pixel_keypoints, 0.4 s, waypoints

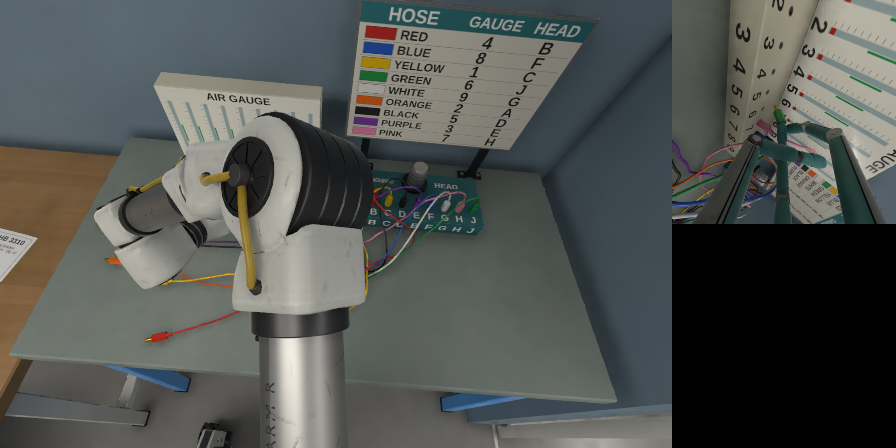R -174 -89 748, 36 -49 80, 23 -78 -58, 30, tips 0 53 154, 2 8 199, 0 -3 196. Base. Camera 692, 6 -53 -84

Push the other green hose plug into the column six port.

R364483426403482447410448454t500500500i489494495m506503499 B500500500
